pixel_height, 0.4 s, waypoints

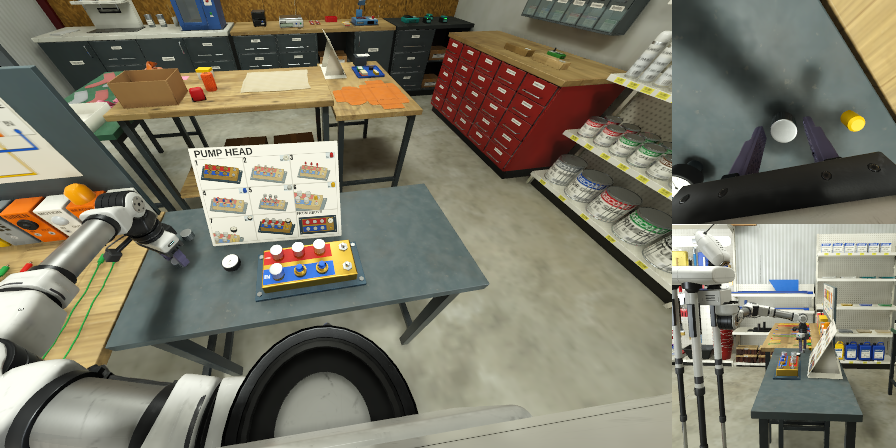R -477 577 354, -1 100 1, -94 -1 34, 50. Base. Head -7 50. Camera 606, 0 76 65, 100 0 0

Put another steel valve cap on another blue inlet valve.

R177259020500500500500 B500500500
